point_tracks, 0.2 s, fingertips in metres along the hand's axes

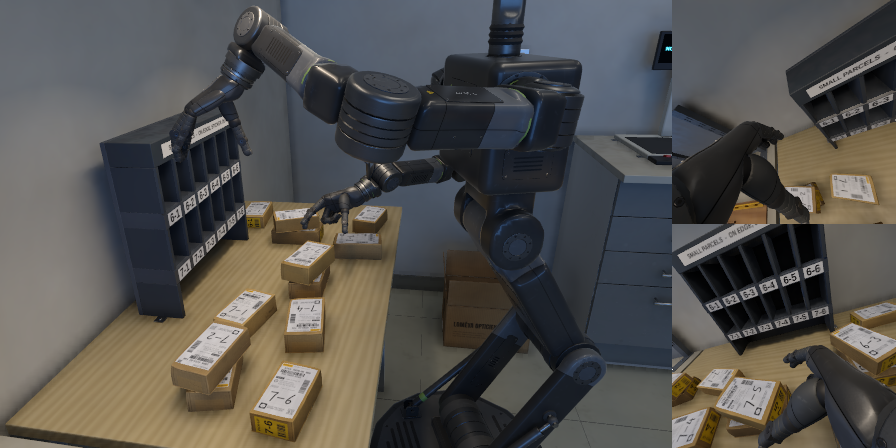R -30 7 1214, -34 83 -45, -90 -15 41, 96, tips 15 -12 123, 23 106 124, 6 106 125, -10 40 66, -22 38 60. L -224 -134 854, 3 92 39, 100 -6 7, 96, tips 15 12 123, 21 -106 124, 4 -106 125, -13 -107 122, -28 -104 102. Base. Camera 1412, -3 -92 -40
0: (339.0, 189.1, 1.268)
1: (343.7, 228.9, 1.191)
2: (304.2, 222.2, 1.238)
3 thumb: (0.015, -0.012, 0.123)
4 index: (0.023, 0.106, 0.124)
5 middle: (0.006, 0.106, 0.125)
6 ring: (-0.010, 0.040, 0.066)
7 little: (-0.022, 0.038, 0.060)
10: (204.5, 82.6, 0.807)
11: (245.4, 148.6, 0.859)
12: (181.5, 151.9, 0.850)
13 thumb: (0.015, 0.012, 0.123)
14 index: (0.021, -0.106, 0.124)
15 middle: (0.004, -0.106, 0.125)
16 ring: (-0.013, -0.107, 0.122)
17 little: (-0.028, -0.104, 0.102)
base: (0.000, 0.000, 0.000)

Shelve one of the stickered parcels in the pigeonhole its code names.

0: (338.1, 191.8, 1.266)
1: (342.7, 231.9, 1.188)
2: (303.2, 225.0, 1.236)
5 middle: (0.005, 0.106, 0.125)
7 little: (-0.021, 0.039, 0.059)
